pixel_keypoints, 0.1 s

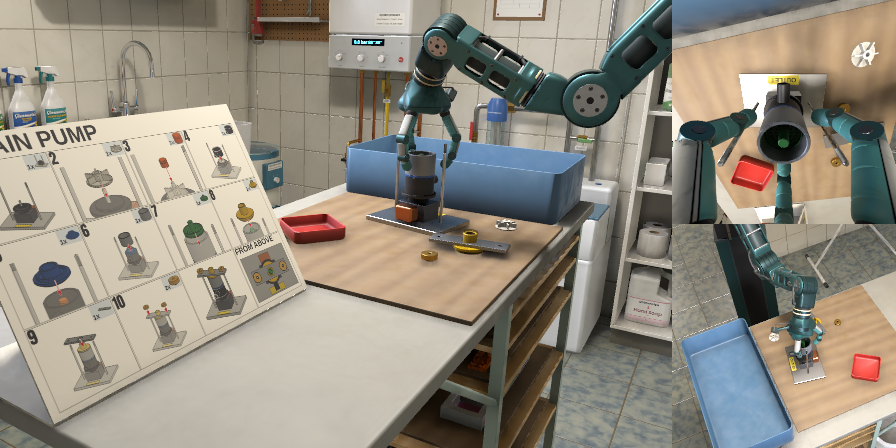R 166 -125 1248, -2 96 28, 31 28 -91, 73, tips 0 -45 153, 39 22 152, -39 23 153. Base. Camera 371, 2 -96 -29

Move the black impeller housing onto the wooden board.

R586331506573416508594431504t500499500i500500500m500500500 B500500500
